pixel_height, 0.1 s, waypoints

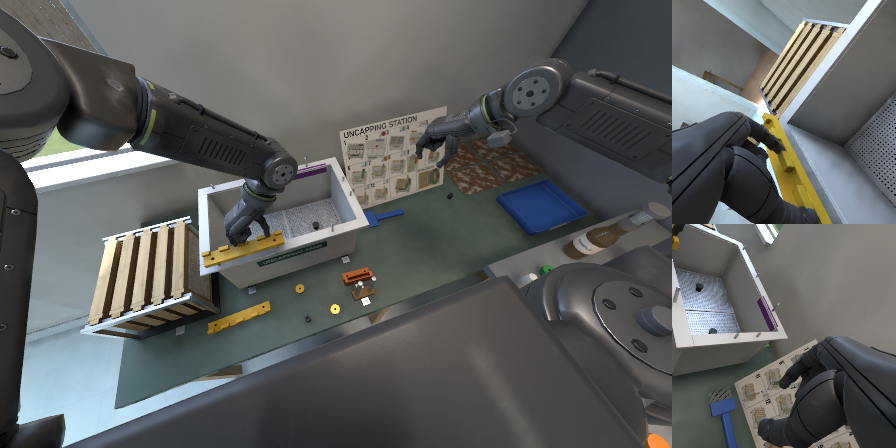R 213 348 398, 0 100 0, -81 0 58, 21, tips 13 16 105, 13 63 105, 5 36 62, -8 34 55, -18 33 50. L -196 454 251, 7 98 -21, 94 0 33, 40, tips 13 -4 105, 13 -76 105, 5 -38 53, -9 -36 47, -18 -35 42. Base. Head -19 57. Camera 715, 0 84 54, 100 0 0

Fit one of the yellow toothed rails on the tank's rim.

R429158367501499500499t500500500i500501500m500500499r500500500l500500500 L250237262500501500485t500485499i501515500m500500500r501501501l501501501 B500500500 E504500
